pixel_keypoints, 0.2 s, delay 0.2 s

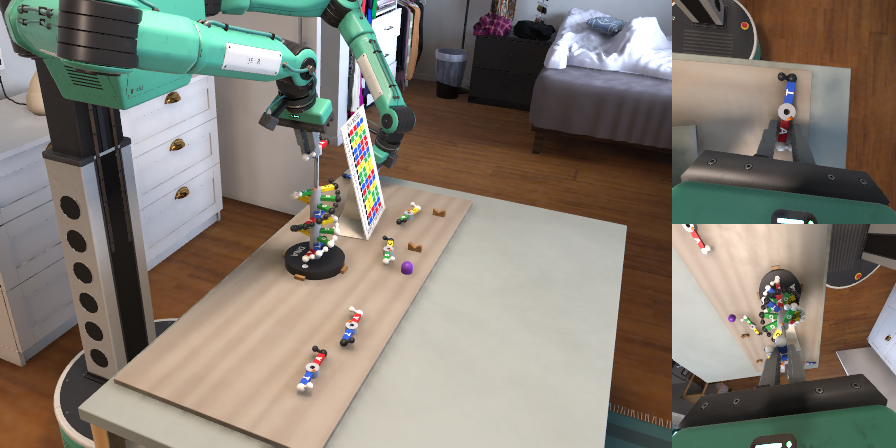R -52 -149 1267, 13 65 74, -91 -21 35, 11. L 92 -127 1797, -35 72 61, 51 -40 76, 21. Base. Camera 770, 3 -88 -48

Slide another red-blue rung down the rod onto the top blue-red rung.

R463367526477434526469431522 L547383500532431495530434504 B500500500
